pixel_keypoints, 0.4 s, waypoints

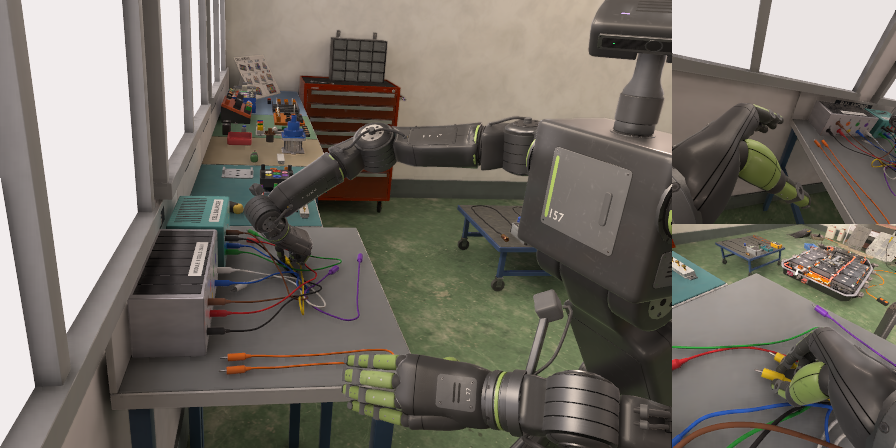R -120 87 1383, -26 67 70, 90 -10 43, 0, tips 16 35 125, 18 57 126, 6 44 71, -10 40 62, -21 40 56. L 74 182 682, -34 19 92, 93 20 30, 96, tips 15 12 123, 21 -106 124, 4 -106 125, -13 -107 122, -28 -104 102. Base. Camera 602, 6 -93 -36

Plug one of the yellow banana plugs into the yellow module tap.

R464504490452552492456552490t501520492i502482493m500500496r500500496l500500498 L607727502 B500500500
